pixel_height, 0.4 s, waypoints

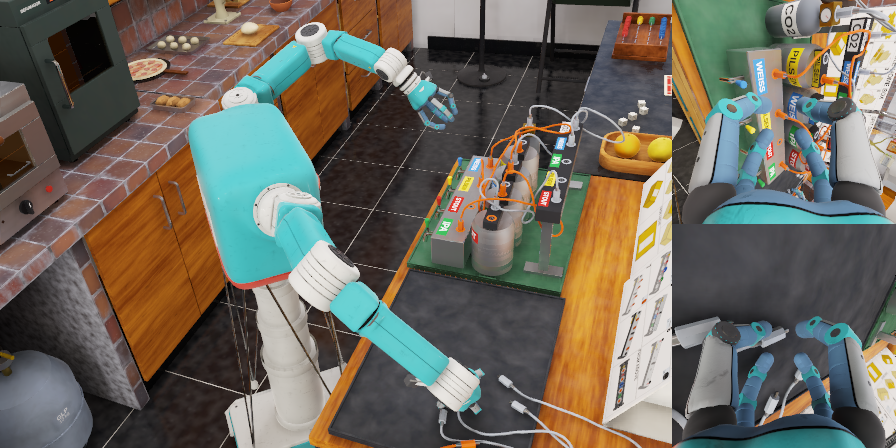R 132 1099 894, 15 80 59, 83 -43 36, 36, tips 0 -25 123, 24 0 123, 0 25 123, -25 0 123. L 208 901 1662, 68 69 -25, 72 -55 43, 36, tips 0 25 123, 25 0 123, 0 -25 123, -25 0 123. Base. Camera 1138, -7 59 80, 99 11 0

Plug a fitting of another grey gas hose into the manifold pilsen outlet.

R461392030499500499501t500500500i500500500m500500500r499500500 L447117238500500500501t500500500i500500500m500500500r500500500 B500500500
